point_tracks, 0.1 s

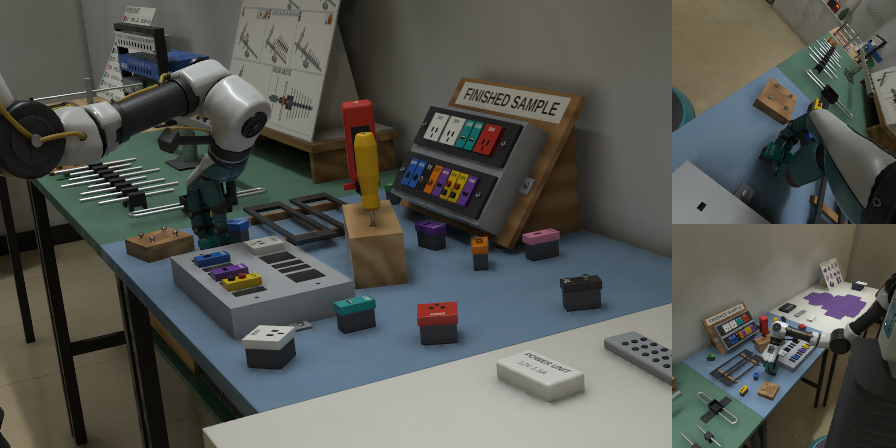R -183 17 1675, 10 96 25, -53 -16 83, 20, tips 15 29 124, 24 63 126, 6 64 125, -10 40 66, -21 39 59. Base. Camera 455, -10 -96 -25
0: (202.0, 155.8, 1.645)
1: (218.5, 236.5, 1.658)
2: (206.8, 232.0, 1.691)
3: (0.015, 0.029, 0.124)
4: (0.024, 0.063, 0.126)
5: (0.006, 0.064, 0.125)
6: (-0.010, 0.040, 0.066)
7: (-0.021, 0.039, 0.059)
base: (0.000, 0.000, 0.000)

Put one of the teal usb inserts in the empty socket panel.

0: (202.1, 155.9, 1.645)
1: (216.1, 235.6, 1.665)
2: (209.2, 233.0, 1.685)
3: (0.016, 0.046, 0.119)
4: (0.023, 0.054, 0.123)
5: (0.006, 0.057, 0.122)
6: (-0.010, 0.040, 0.063)
7: (-0.020, 0.039, 0.056)
